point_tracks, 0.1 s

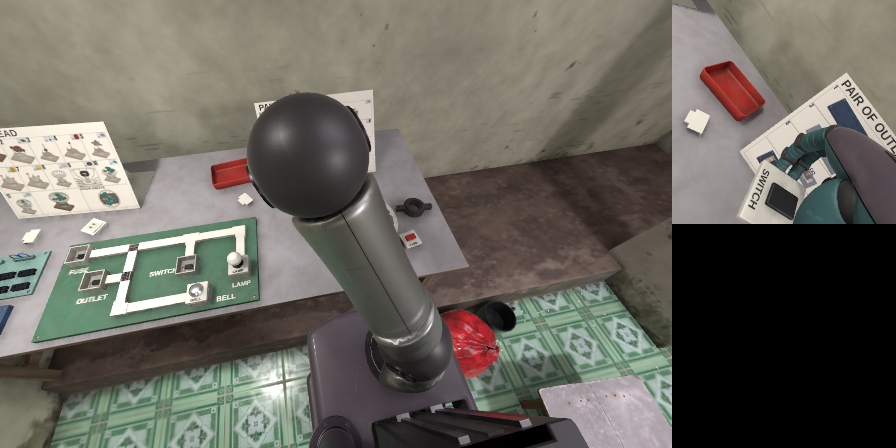R -150 -151 770, 2 46 89, -55 -73 40, 53, tips 15 12 124, 24 80 125, 6 81 125, -10 43 56, -22 41 51. Base. Camera 1607, 0 -55 -84
0: (274.8, 141.0, 0.664)
1: (289.9, 179.7, 0.756)
2: (278.1, 163.3, 0.785)
3: (0.015, 0.012, 0.124)
4: (0.024, 0.080, 0.125)
5: (0.006, 0.081, 0.125)
6: (-0.010, 0.043, 0.056)
7: (-0.022, 0.041, 0.051)
base: (0.000, 0.000, 0.000)

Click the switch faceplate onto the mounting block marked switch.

0: (247.4, 154.5, 0.642)
1: (266.2, 189.2, 0.741)
2: (252.7, 177.9, 0.758)
3: (0.016, 0.027, 0.122)
4: (0.024, 0.072, 0.125)
5: (0.006, 0.074, 0.124)
7: (-0.021, 0.041, 0.051)
